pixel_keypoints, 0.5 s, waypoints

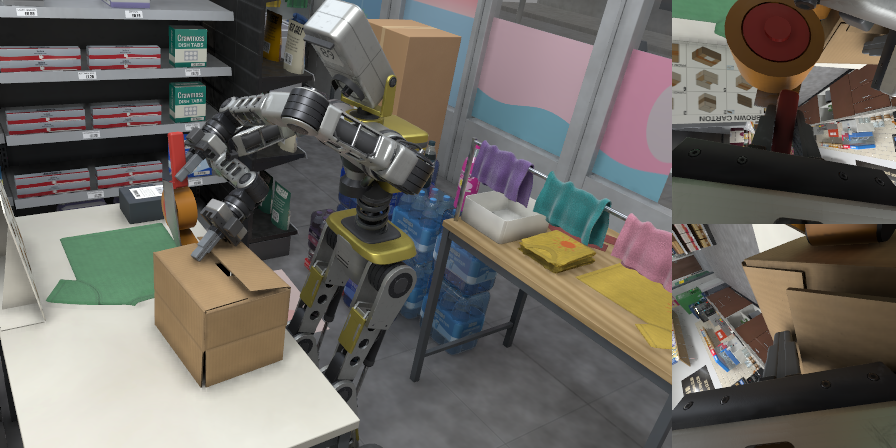R -313 70 1390, -55 76 -36, 37 60 70, 0. L -376 -118 1464, -60 76 -25, 59 22 -78, 22. Base. Camera 956, 12 -88 -46

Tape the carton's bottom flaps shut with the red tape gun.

R394487501360543501365550501 L376363496344418500342417489 B500500500
